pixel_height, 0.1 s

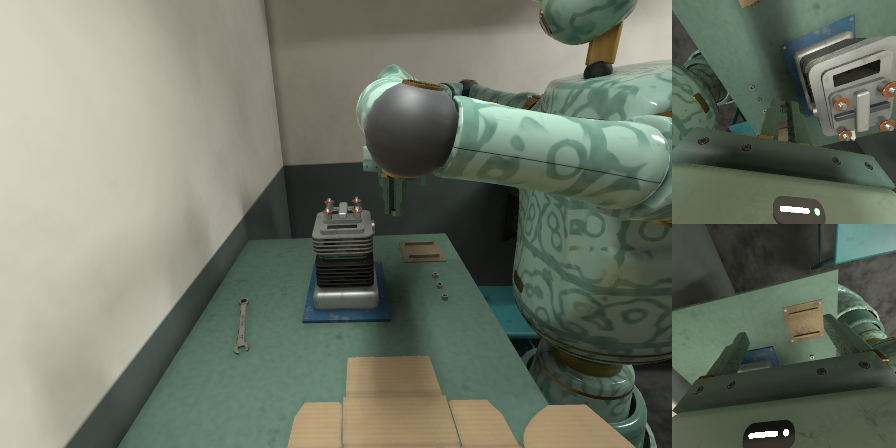R 171 277 959, 0 100 0, 100 0 -4, 104. L 101 238 643, 1 100 -1, -81 1 59, 12. Base. Camera 458, -2 38 92, 100 6 0

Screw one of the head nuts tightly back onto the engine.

R401180181 L375191250500452500488 B500500500
